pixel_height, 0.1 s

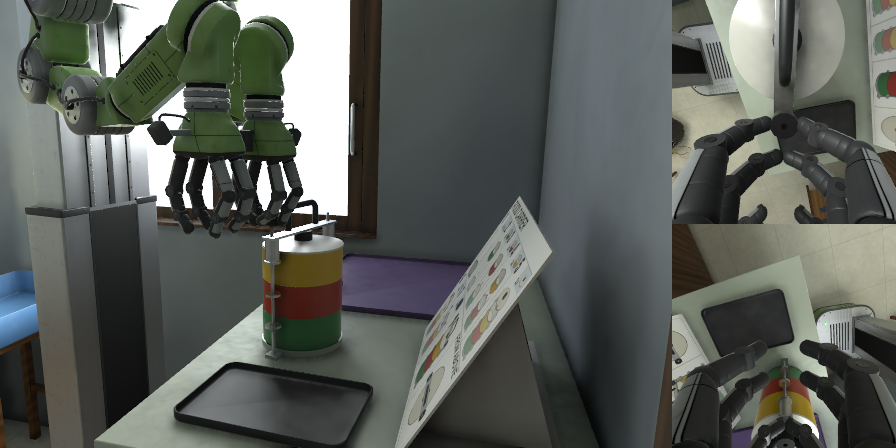R -170 133 698, 0 100 0, -86 -1 52, 32, tips 19 -24 147, 18 24 147, -18 24 146, -18 -24 146. L -109 143 796, 0 100 1, 85 1 -52, 22, tips 18 19 146, 18 -19 147, -18 -8 143, -18 7 143. Base. Camera 384, 0 19 98, 100 -1 0

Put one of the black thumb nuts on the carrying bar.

R210222250500500500499t499500500i500500500m500500500r500500500 L265220235500500500485t500492497i500513496m500501500r500499500 B500500500
